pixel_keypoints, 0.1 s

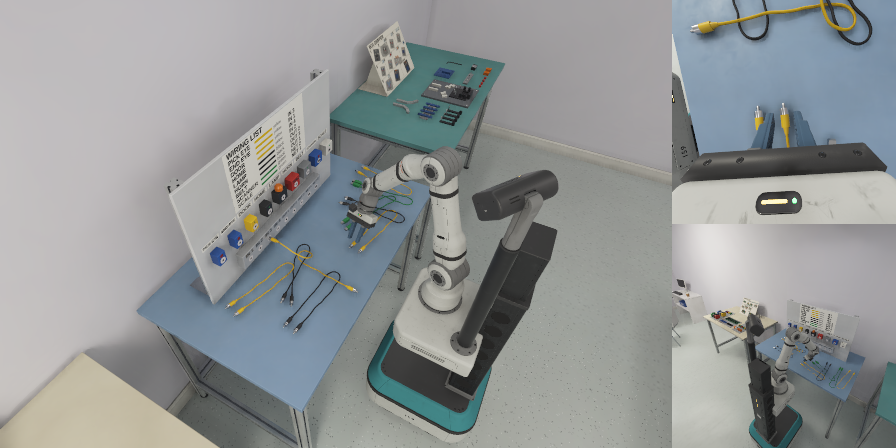R 73 54 1622, -31 87 39, -76 -47 44, 27. Base. Camera 1254, 0 -69 -72

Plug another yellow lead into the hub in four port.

R526484509522527509512519508 B500500500
